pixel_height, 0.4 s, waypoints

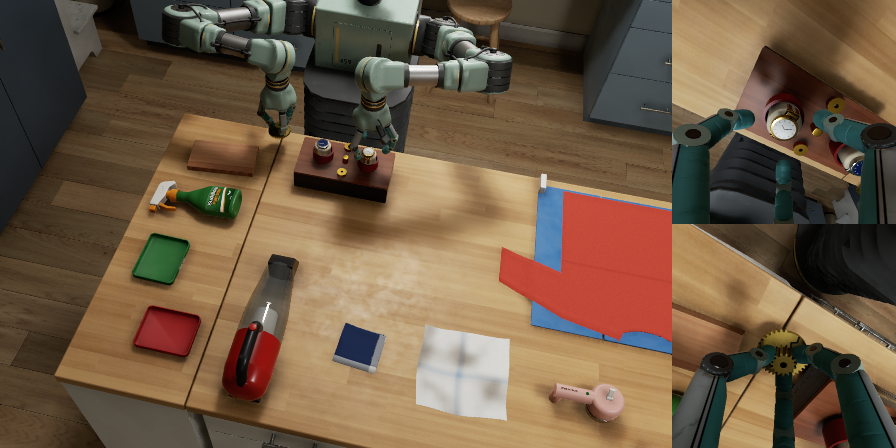R -106 1357 1329, 0 100 -1, 98 -1 -21, 16, tips 0 -17 146, 14 9 146, -13 7 146. L 129 1298 1207, 1 100 0, -67 1 -74, 67, tips 0 42 146, 36 -21 146, -36 -21 146. Base. Camera 1439, 3 80 59, 100 -3 0

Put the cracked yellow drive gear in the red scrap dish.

R278101168500500500485t500517491i479487486m520489487 L369137170500500501500t500500500i500500500m499500500 B500500500
